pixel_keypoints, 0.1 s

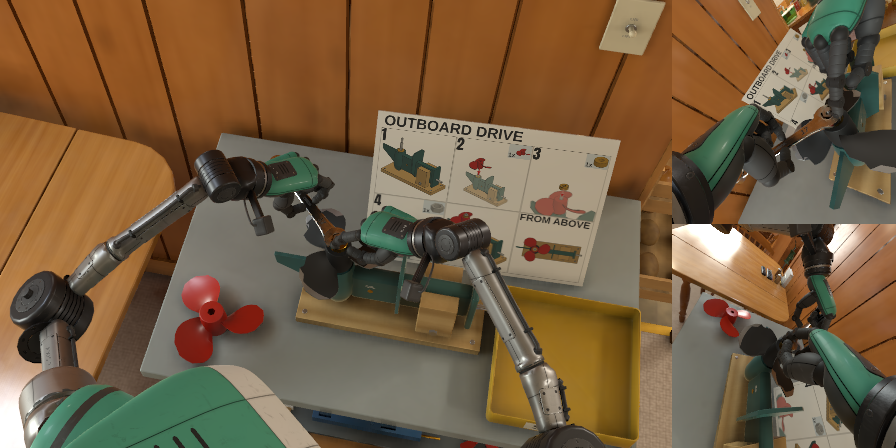R 56 58 1358, -15 43 89, -82 -56 13, 0, tips 33 78 95, 29 109 122, 6 40 64, -10 38 59, -22 37 55. L -44 -32 1417, 20 43 88, -84 53 -7, 5, tips 17 -32 107, 18 -59 109, 6 -45 63, -10 -43 56, -22 -42 51. Base. Camera 1417, -1 -52 -86

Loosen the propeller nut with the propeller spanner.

R548503498539555498529545498t499501500i499492502m500500499r500500500l501500500 L457419500469475500479466500t500494497i502509494m500500501r500500501l500500500 B500500500
